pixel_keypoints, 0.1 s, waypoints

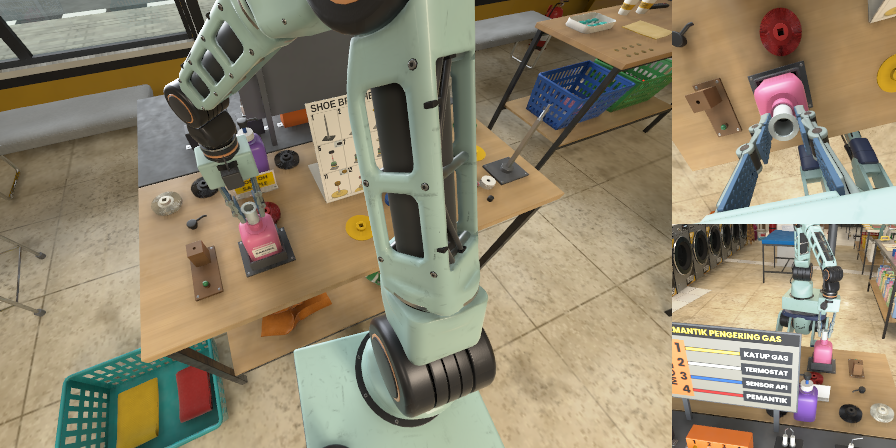R -200 -30 648, 3 57 82, 92 -33 20, 33. Camera 1503, 0 -58 -82

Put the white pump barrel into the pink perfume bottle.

R400430516401491511429477516
